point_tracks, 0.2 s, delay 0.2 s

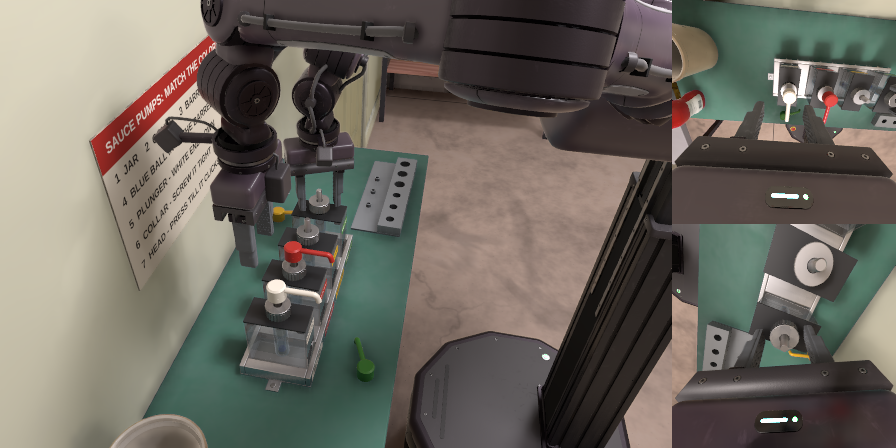R -29 -42 948, 0 78 63, -98 13 -17, 51. L -99 22 671, 0 77 64, 22 -62 75, 51. Base. Camera 1434, 0 -77 -63
0: (317.5, 140.4, 0.872)
1: (338.2, 197.0, 0.954)
2: (298.8, 202.1, 0.941)
10: (246.4, 159.2, 0.595)
11: (265.1, 222.7, 0.698)
12: (246.4, 259.1, 0.644)
base: (0.000, 0.000, 0.000)

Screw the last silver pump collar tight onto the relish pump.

0: (317.0, 140.5, 0.872)
1: (331.1, 190.4, 0.969)
2: (305.2, 209.1, 0.926)
10: (246.4, 159.2, 0.595)
11: (265.1, 222.7, 0.698)
12: (246.4, 259.0, 0.644)
